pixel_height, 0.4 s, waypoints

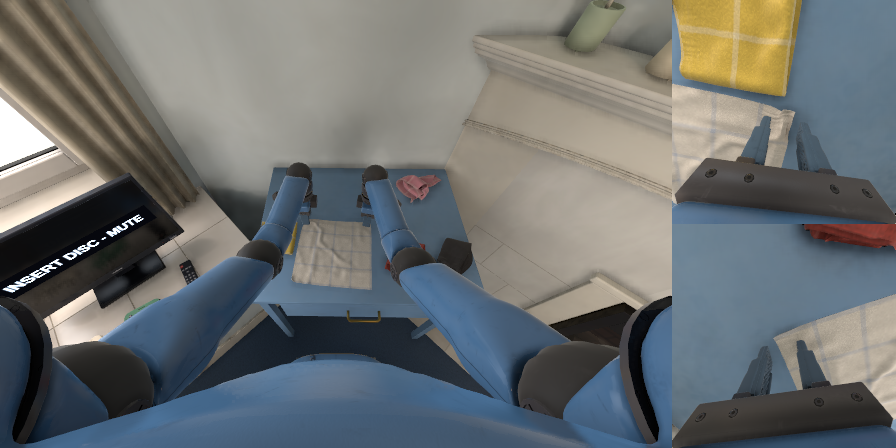R 120 771 538, 0 100 0, -23 0 -97, 36. L -112 771 549, 0 100 0, 6 0 100, 37. Base. Head 0 56. Camera 987, 0 83 56, 100 0 0

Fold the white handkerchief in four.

R366220203499481500500 L306218204500501500500 B500500500
